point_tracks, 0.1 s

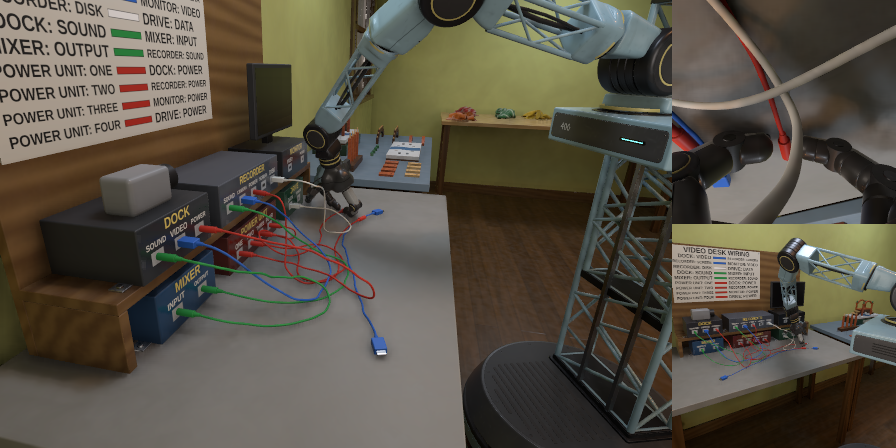R 20 -41 1279, 20 74 65, -69 -37 63, 20, tips 0 -22 157, 30 125 157, 0 21 160, -30 125 156. Camera 421, 2 -93 -35
0: (333.8, 178.1, 1.202)
1: (346.1, 212.0, 1.267)
2: (337.2, 207.5, 1.292)
3: (0.000, -0.022, 0.157)
4: (0.030, 0.125, 0.157)
5: (0.000, 0.021, 0.160)
6: (-0.030, 0.125, 0.156)

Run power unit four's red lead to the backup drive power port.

0: (333.9, 179.8, 1.203)
1: (345.1, 213.0, 1.271)
2: (338.0, 209.5, 1.291)
3: (0.000, -0.018, 0.158)
5: (0.000, 0.016, 0.160)
